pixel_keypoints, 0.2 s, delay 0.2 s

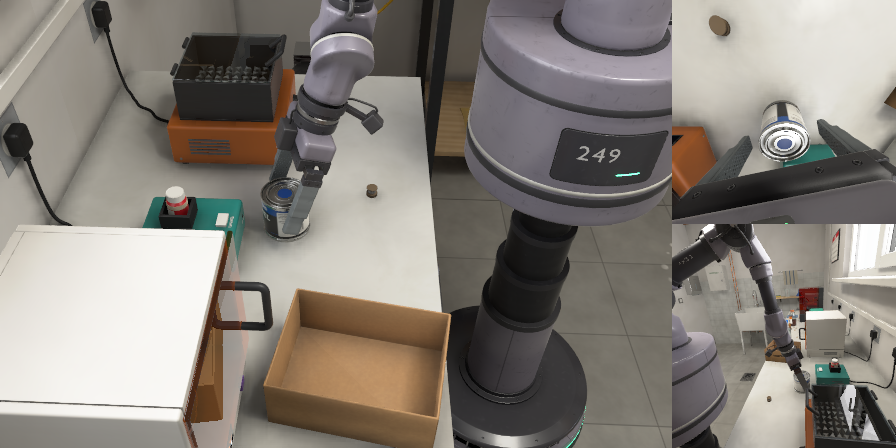R -78 -37 1009, -33 73 59, 23 67 -70, 110. Camera 725, 0 -72 -69

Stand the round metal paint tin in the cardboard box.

R469385513438438511453520512
